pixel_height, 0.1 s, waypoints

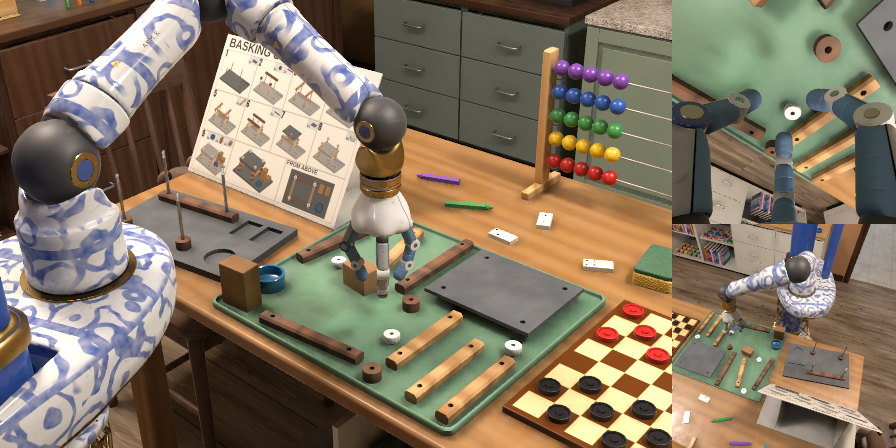R 38 746 1180, -1 100 0, 87 1 -49, 46, tips 0 -31 147, 27 16 147, -27 15 147. Base. Camera 840, -2 48 88, 100 4 0

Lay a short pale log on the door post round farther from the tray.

R420296083500522499501t500500500i501500500m500500500 B500500500
